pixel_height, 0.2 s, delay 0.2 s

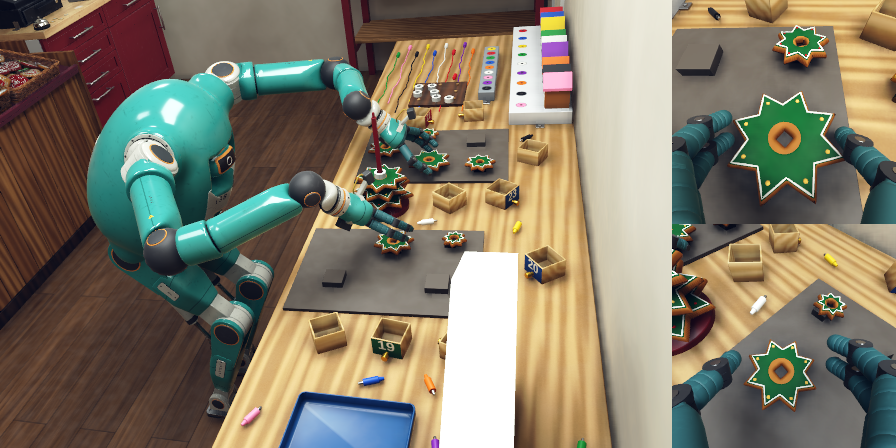R 10 792 1148, 66 68 33, 53 -11 -84, 79, tips 0 -49 145, 12 47 146, -12 48 146. L 127 829 1488, 72 69 -8, -19 9 -98, 95, tips 0 57 146, 12 -55 147, -12 -55 147. Base. Camera 866, -8 56 83, 99 14 0

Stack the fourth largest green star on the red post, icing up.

R391224073500500500499t500500500i500501500m500500501 L428157036500500500482t500492500i500510500m500511500 B500500500
